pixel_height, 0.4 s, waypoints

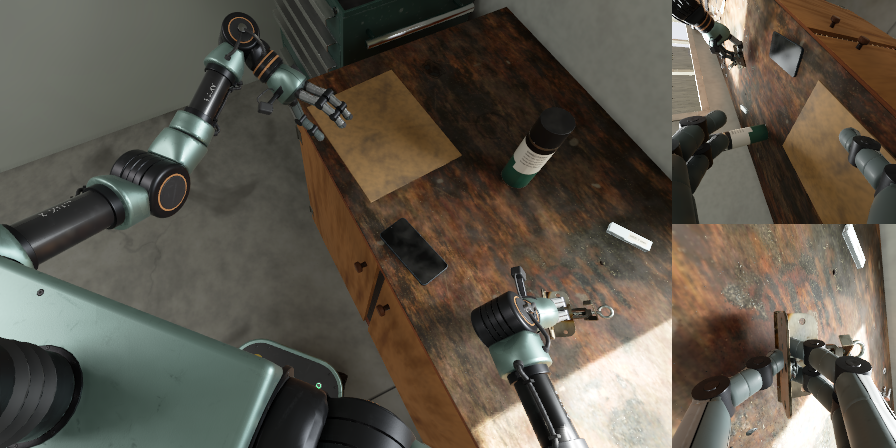R 392 777 162, 65 73 22, 75 -67 1, 0, tips 0 -7 144, 12 6 146, -12 5 146. L -25 662 514, 71 53 -46, -45 85 29, 99, tips 0 58 146, 12 -58 147, -12 -58 147. Camera 829, -1 91 41, 100 2 0

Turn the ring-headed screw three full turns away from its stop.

R543314034500502500500t500521489i500476486m500474483 L328125167500500500501t500500500i500500500m500500500
